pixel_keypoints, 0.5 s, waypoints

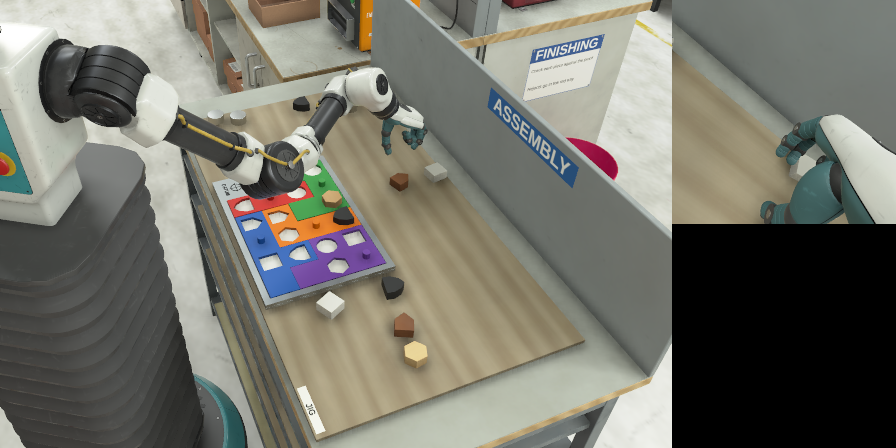R 152 -184 1583, -1 74 68, 89 -30 34, 49, tips 15 15 124, 24 79 125, 6 78 125, -10 40 66, -22 39 60. Base. Camera 1021, 0 -73 -68

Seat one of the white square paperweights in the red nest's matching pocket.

R604340496586412495611396498t500500500i500500500m500500500r500500500l500500500
